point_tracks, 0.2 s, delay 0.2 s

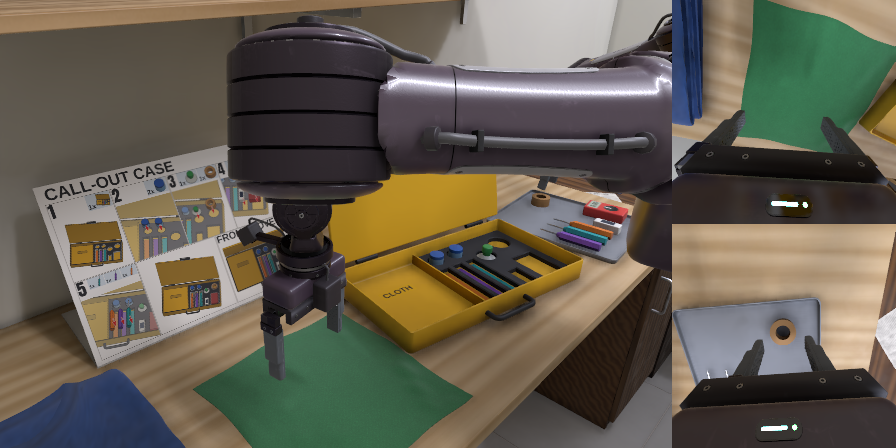R 556 -112 1404, -12 84 53, 68 -32 66, 58. L -38 161 718, 0 90 44, 59 -35 72, 110. Base. Camera 1365, 0 -90 -44
0: (562.8, 137.8, 1.340)
1: (540.8, 184.2, 1.378)
2: (553.2, 176.1, 1.430)
10: (304.2, 265.8, 0.665)
11: (335.3, 319.8, 0.765)
12: (273.6, 370.0, 0.671)
base: (0.000, 0.000, 0.000)

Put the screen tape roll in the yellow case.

0: (557.3, 151.9, 1.361)
1: (535.8, 197.3, 1.399)
2: (548.2, 188.9, 1.451)
10: (303.7, 265.8, 0.666)
11: (335.0, 319.8, 0.765)
12: (273.3, 370.0, 0.671)
